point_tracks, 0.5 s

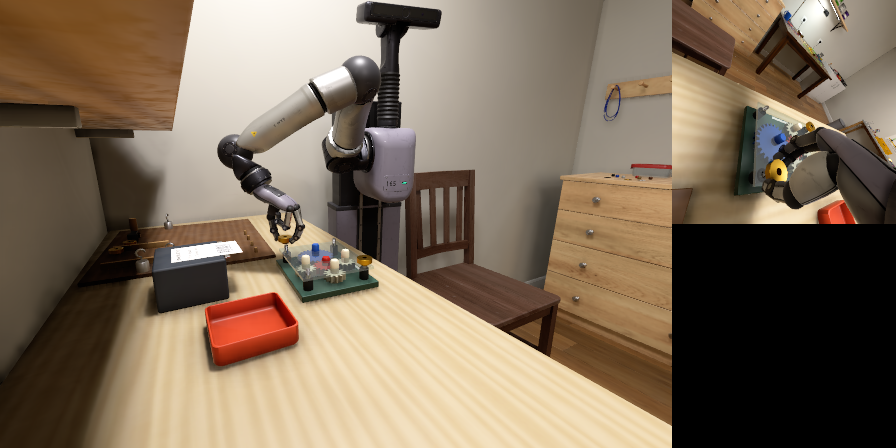R -108 27 663, 0 97 25, 96 7 -26, 23, tips 12 21 104, 19 55 105, 5 57 105, -8 36 47. Base. Camera 1043, 0 -97 -25
0: (282.2, 179.3, 0.633)
1: (275.5, 234.8, 0.669)
2: (293.9, 236.4, 0.658)
3: (0.012, 0.021, 0.104)
4: (0.019, 0.055, 0.105)
5: (0.005, 0.057, 0.105)
6: (-0.008, 0.036, 0.047)
base: (0.000, 0.000, 0.000)

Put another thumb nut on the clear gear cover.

0: (283.1, 182.2, 0.638)
1: (279.6, 237.5, 0.672)
2: (291.5, 238.5, 0.665)
3: (0.013, 0.036, 0.100)
4: (0.018, 0.047, 0.103)
5: (0.005, 0.048, 0.102)
6: (-0.008, 0.035, 0.048)
